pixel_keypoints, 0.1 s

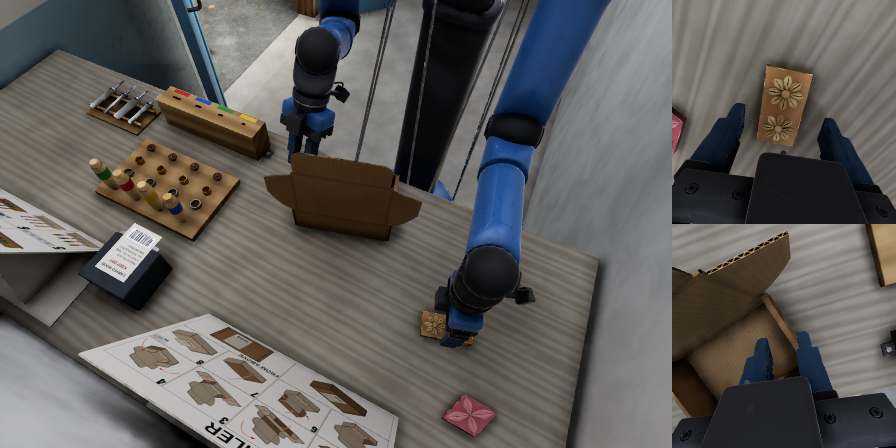R -73 -134 802, -19 74 65, -82 -48 31, 28. L 216 182 724, 1 51 86, 19 -84 50, 76. Base. Camera 770, -1 -51 -86

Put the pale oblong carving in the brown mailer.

R473324500 L627616529612612524609683526 B500500500
